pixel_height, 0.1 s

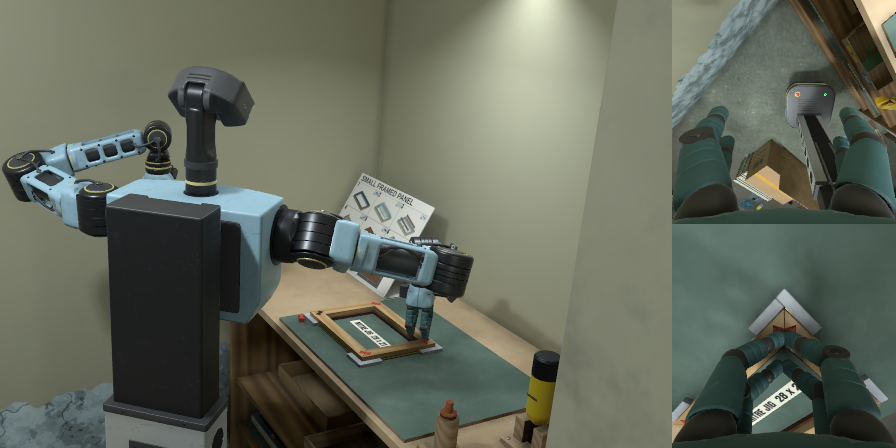R 253 840 1767, 2 100 0, -30 1 -95, 0, tips 19 -4 130, 19 5 130, -19 3 131, -19 -7 131. L -399 606 1812, 0 100 0, 97 0 -26, 112, tips 19 66 131, 19 -66 131, -19 -66 131, -19 66 131. Base. Camera 886, 2 30 95, 100 -6 0

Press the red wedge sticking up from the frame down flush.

R417339028500500502500t500516492i500476487m500477486r500523488 L159224280500500500500 B500500500
